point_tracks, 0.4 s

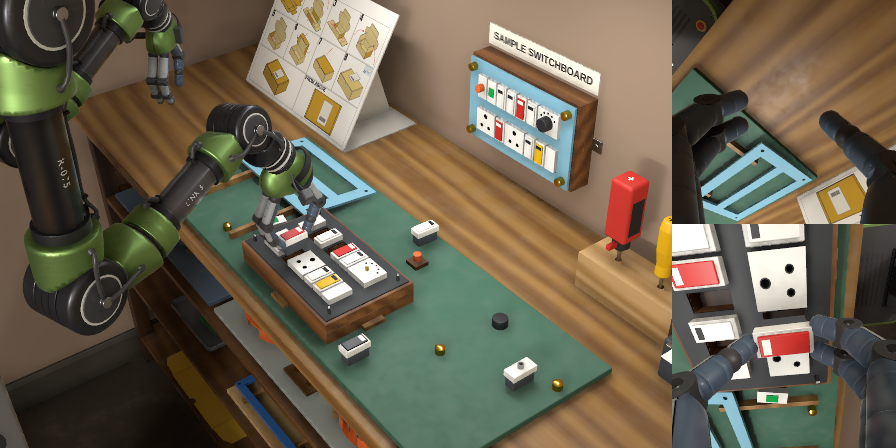R -73 14 1517, 5 81 58, -84 35 -41, 39, tips 0 -28 145, 12 28 146, -12 28 146. L -330 -273 1835, 6 81 59, 23 -58 78, 56, tips 0 37 146, 12 -36 146, -12 -36 147. Base. Camera 1006, -6 -81 -59
0: (285.1, 170.4, 1.447)
1: (306.4, 225.2, 1.530)
2: (275.8, 237.9, 1.505)
3: (0.000, -0.028, 0.145)
4: (0.012, 0.028, 0.146)
5: (-0.012, 0.028, 0.146)
10: (160.8, 31.4, 1.765)
11: (177.6, 78.4, 1.865)
12: (163.7, 96.0, 1.806)
13: (0.000, 0.037, 0.146)
14: (0.012, -0.036, 0.146)
15: (-0.012, -0.036, 0.147)
base: (0.000, 0.000, 0.000)

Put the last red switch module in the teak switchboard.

0: (286.9, 178.3, 1.459)
1: (303.0, 235.1, 1.536)
2: (279.9, 244.0, 1.517)
3: (0.000, -0.010, 0.139)
4: (0.012, 0.012, 0.142)
5: (-0.012, 0.013, 0.142)
10: (160.8, 31.4, 1.765)
11: (177.6, 78.4, 1.865)
12: (163.7, 96.1, 1.806)
